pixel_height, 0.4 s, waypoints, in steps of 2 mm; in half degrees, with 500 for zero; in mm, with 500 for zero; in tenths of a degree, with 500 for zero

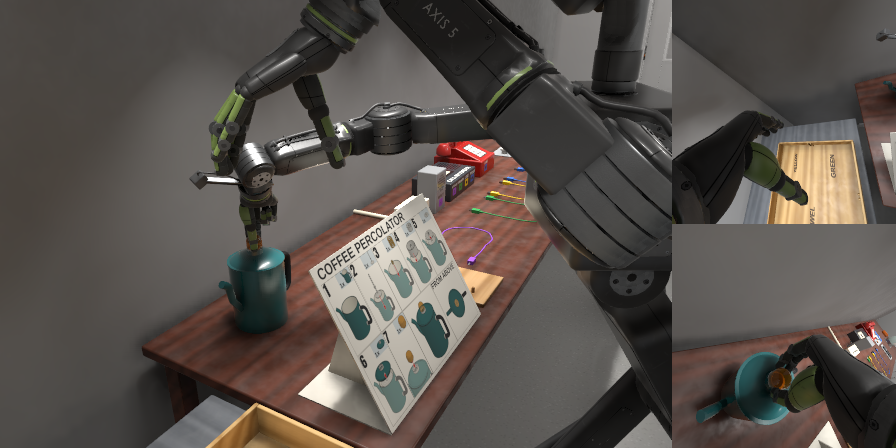R -191 466 1049, -1 100 0, -13 0 99, 27, tips 15 23 125, 24 65 126, 6 66 125, -11 43 56, -22 42 51. L -64 157 569, 0 100 0, 100 0 -6, 96, tips 15 12 123, 21 -106 124, 4 -106 125, -13 -107 122, -28 -104 102. Base. Camera 1441, -1 38 92, 100 3 0

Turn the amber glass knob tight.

R253240488500502500505t500496500i500504500m500503500r500500500l501499501 L281158642 B500500500
